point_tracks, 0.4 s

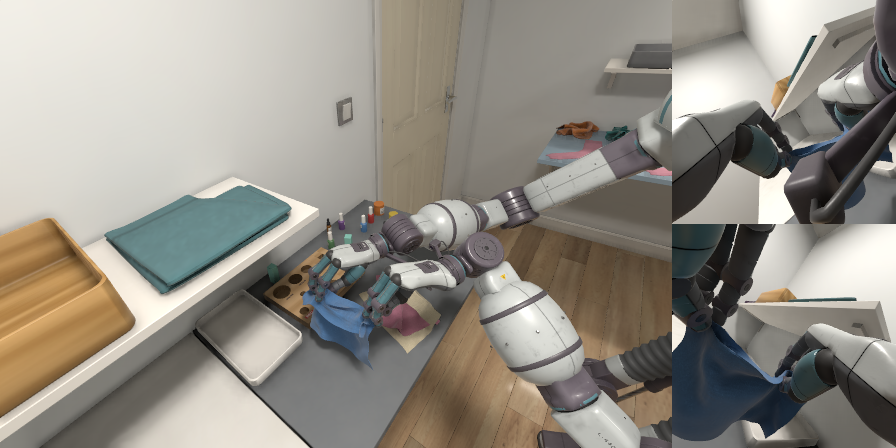R -33 168 760, -59 79 19, -70 -38 -60, 0, tips 20 54 151, 32 68 154, 6 67 153. L 84 190 654, -58 79 17, 69 37 62, 0, tips 24 -54 151, 31 -71 156, 6 -59 151. Base. Camera 755, -9 -82 -57
0: (350.9, 254.3, 0.737)
1: (324.4, 293.3, 0.766)
2: (318.4, 291.3, 0.754)
3: (0.020, 0.054, 0.151)
4: (0.032, 0.068, 0.154)
5: (0.006, 0.067, 0.153)
10: (411.1, 269.8, 0.633)
11: (378.0, 314.8, 0.660)
12: (372.1, 312.9, 0.648)
13: (0.024, -0.054, 0.151)
14: (0.031, -0.071, 0.156)
15: (0.006, -0.059, 0.151)
base: (0.000, 0.000, 0.000)

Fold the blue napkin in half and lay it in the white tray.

0: (353.5, 265.8, 0.756)
1: (333.9, 303.7, 0.798)
2: (327.4, 302.9, 0.787)
3: (0.026, 0.084, 0.136)
4: (0.029, 0.046, 0.143)
5: (0.007, 0.059, 0.149)
10: (412.0, 279.0, 0.647)
11: (385.9, 322.7, 0.687)
12: (379.3, 322.1, 0.676)
13: (0.026, -0.085, 0.136)
14: (0.029, -0.043, 0.142)
15: (0.006, -0.055, 0.148)
